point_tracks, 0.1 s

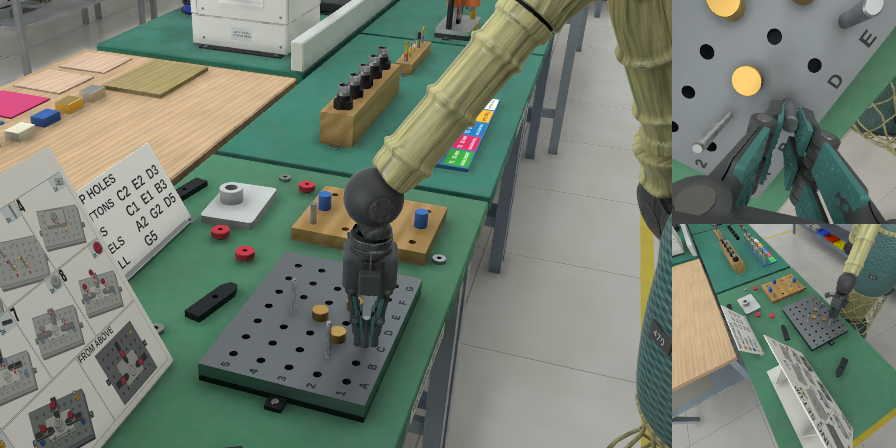R 48 164 1230, -3 87 48, 100 4 -2, 12. Base. Camera 815, 3 -88 -48
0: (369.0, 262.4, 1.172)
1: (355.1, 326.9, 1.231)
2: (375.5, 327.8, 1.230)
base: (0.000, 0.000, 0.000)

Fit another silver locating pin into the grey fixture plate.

0: (368.9, 266.8, 1.177)
1: (356.7, 331.1, 1.235)
2: (374.5, 331.8, 1.234)
